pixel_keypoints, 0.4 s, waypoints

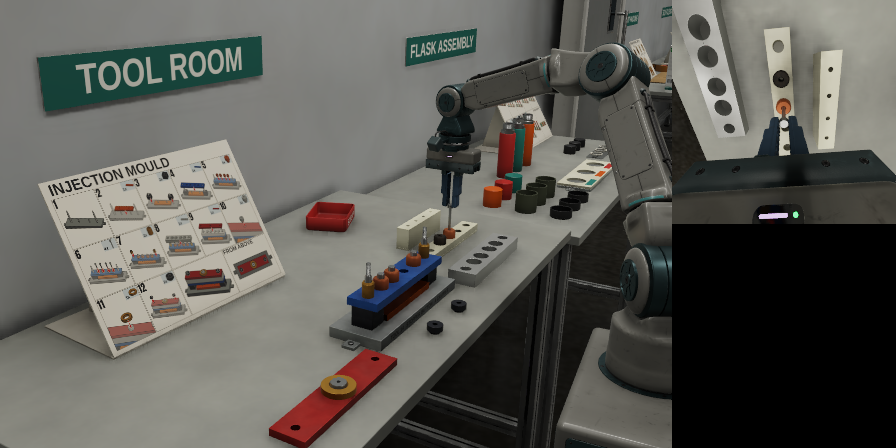R 257 -51 1591, -1 95 31, -85 -17 50, 11. Base. Camera 566, 0 -95 -32

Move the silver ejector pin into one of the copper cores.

R616392502617472503607469501 B500500500
